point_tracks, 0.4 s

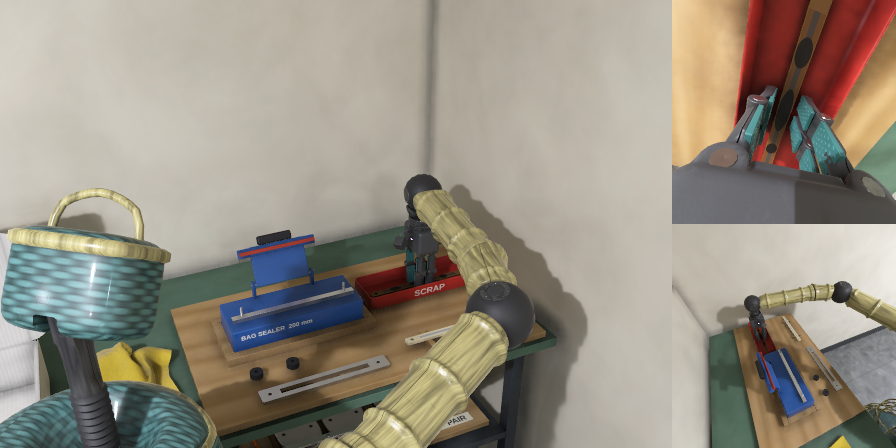R 206 132 1703, 3 88 47, -38 -42 82, 30. Camera 1777, -3 -88 -47
0: (420.5, 233.9, 1.647)
1: (424.0, 281.8, 1.682)
2: (414.2, 271.8, 1.724)

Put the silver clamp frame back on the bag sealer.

0: (421.3, 220.8, 1.630)
1: (424.8, 269.5, 1.665)
2: (414.9, 259.7, 1.706)
